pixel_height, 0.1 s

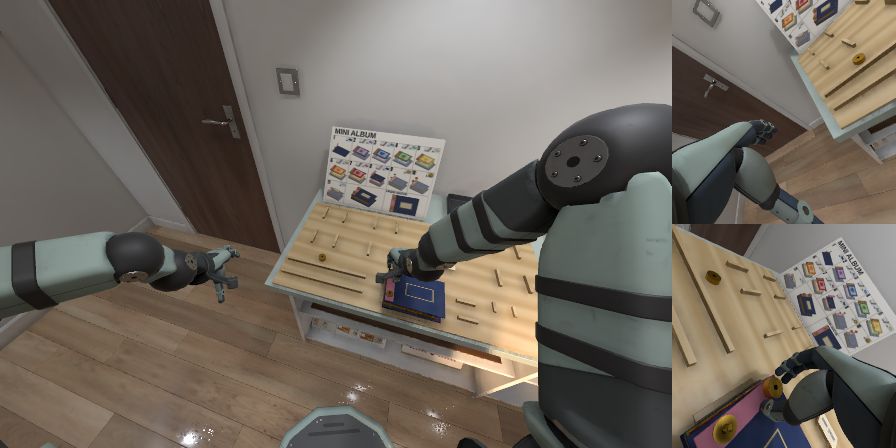R 164 547 353, 0 100 -1, -2 1 100, 33, tips 13 16 105, 20 63 106, 5 62 105, -8 34 53. L -270 498 307, -1 100 -1, 7 -1 -100, 81, tips 13 25 94, 18 -104 95, 4 -105 96, -11 -105 93. Base. Camera 615, 0 71 71, 100 0 0

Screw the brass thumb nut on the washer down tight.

R392271070500457501501t500500500i500500500m500500500r500500502 L229276117t500501500i500501500m500500500r500501501 B500500500
